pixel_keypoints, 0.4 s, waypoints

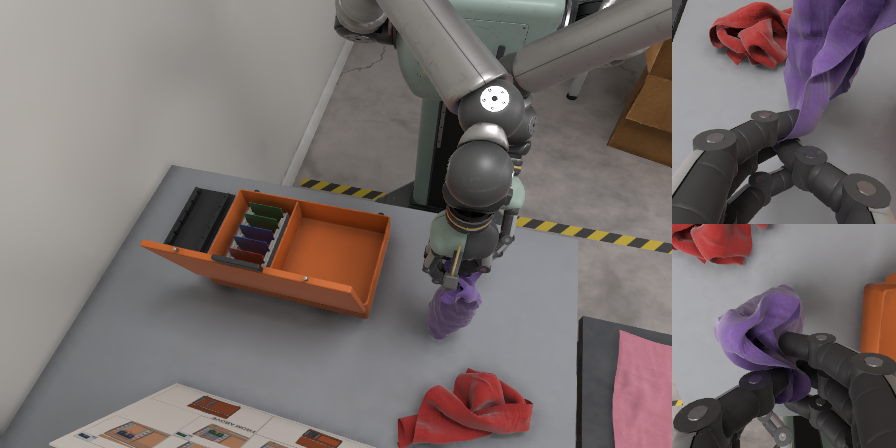R 188 73 726, 9 56 82, -95 -19 23, 0, tips 0 -4 143, 23 6 144, 0 13 147, -23 5 144. L 270 51 837, -15 96 22, -95 -20 23, 0, tips 0 4 144, 23 5 144, 0 -10 149, -23 4 144. Base. Camera 896, -9 -55 -83

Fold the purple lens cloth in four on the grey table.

R623526535t500507497i500499500m500491496r500500499 L666423457645518476656522476t500488494i500500500m500514494r500499500 B500500500
